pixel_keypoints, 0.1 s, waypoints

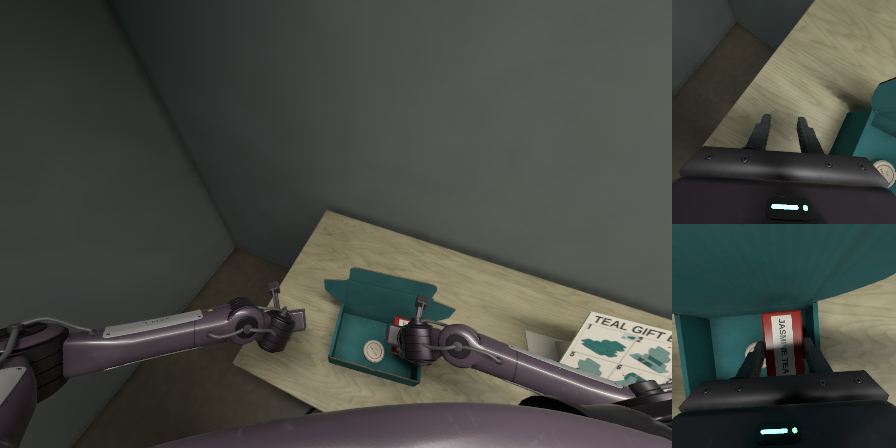R 183 308 708, 8 35 93, 97 19 -16, 54. L -138 264 739, -6 21 98, 99 -11 9, 38. Base. Camera 861, 0 -64 -77

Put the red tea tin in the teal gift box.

R572676533552666527575675529 L446647500461634500441638500 B500500500
